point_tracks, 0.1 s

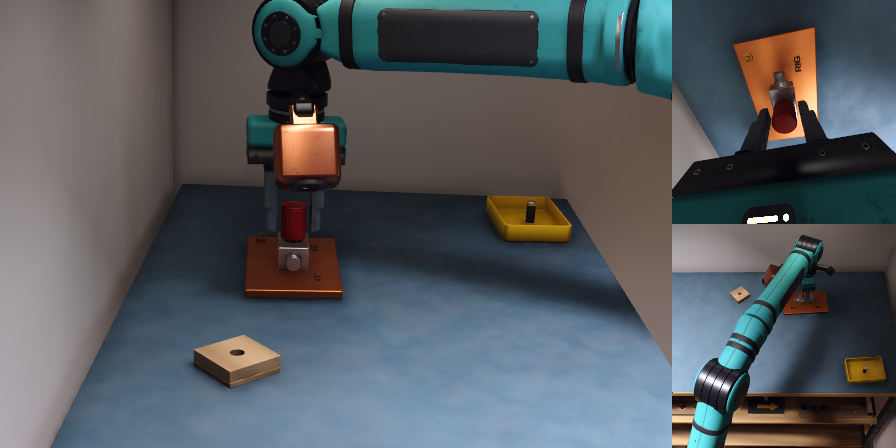R -50 -5 1314, -4 95 31, 99 1 12, 40. Camera 1278, 4 -95 -32
0: (295.4, 118.9, 1.276)
1: (266.8, 218.8, 1.310)
2: (317.5, 219.1, 1.317)

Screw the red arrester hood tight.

0: (295.9, 118.9, 1.276)
1: (284.3, 219.0, 1.312)
2: (301.3, 219.0, 1.314)
